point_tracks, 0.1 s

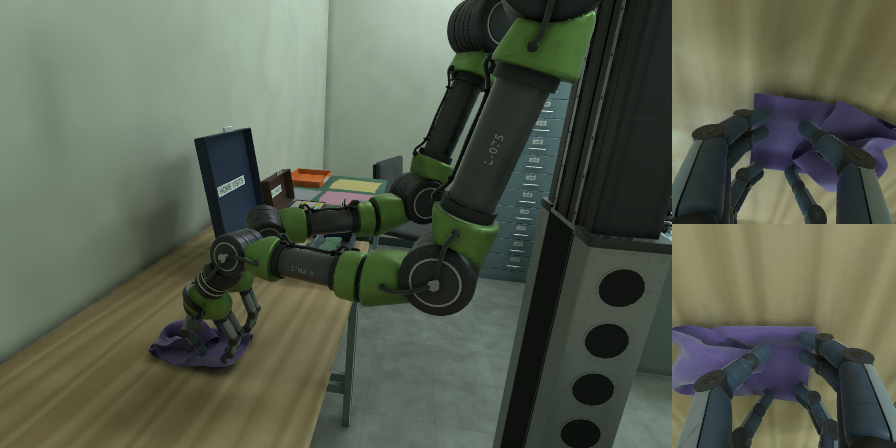R -222 222 903, -4 98 21, 99 6 -12, 29, tips 0 -24 146, 12 23 147, -12 23 147. L -239 248 826, -1 91 41, -99 -6 12, 31, tips 0 24 146, 12 -23 147, -12 -23 147. Base. Camera 1356, 5 -95 -31
0: (231.0, 273.3, 0.878)
1: (220.8, 325.4, 0.906)
2: (243.0, 327.5, 0.900)
3: (0.000, -0.024, 0.146)
4: (0.012, 0.023, 0.147)
5: (-0.012, 0.023, 0.147)
10: (206.2, 297.9, 0.777)
11: (201.1, 348.0, 0.829)
12: (225.7, 350.4, 0.823)
13: (0.000, 0.024, 0.146)
14: (0.012, -0.023, 0.147)
15: (-0.012, -0.023, 0.147)
base: (0.000, 0.000, 0.000)

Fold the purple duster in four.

0: (231.2, 274.6, 0.879)
1: (221.0, 326.6, 0.907)
2: (243.1, 328.7, 0.901)
10: (206.4, 299.2, 0.778)
11: (201.2, 349.0, 0.830)
12: (225.8, 351.5, 0.824)
